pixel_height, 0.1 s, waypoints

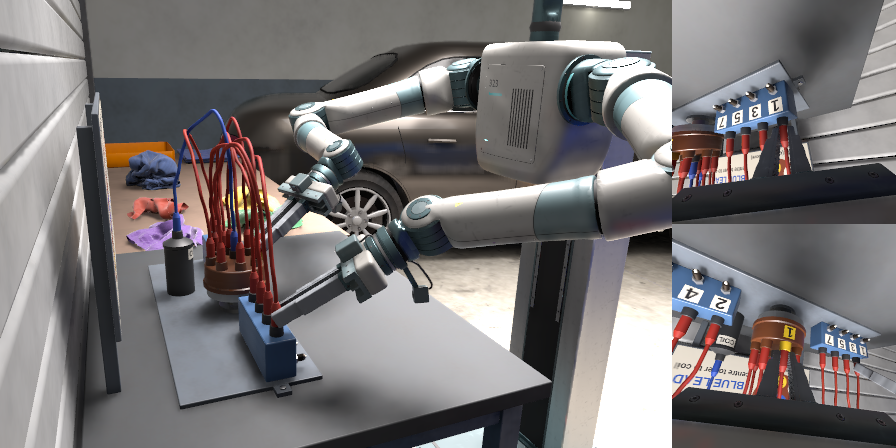R -140 335 1009, -61 55 -57, 68 0 -73, 14. L -75 363 747, -84 55 -4, 5 0 -100, 14. Base. Camera 471, 1 28 96, 100 -2 0

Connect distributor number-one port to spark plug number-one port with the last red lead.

R261240137500500500516 L281312110500500500516 B500500500
